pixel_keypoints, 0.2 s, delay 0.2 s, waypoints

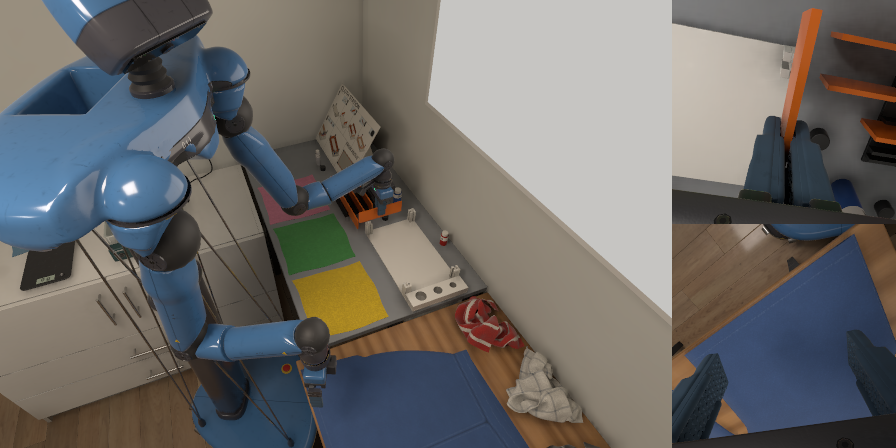R -42 397 1029, 4 71 70, 7 -70 71, 94. L 163 -50 1506, 4 72 70, -35 -64 68, 8. Base. Camera 1133, -4 -71 -70

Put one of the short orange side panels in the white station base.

R479700500 L554437509551473506554477511 B500500500
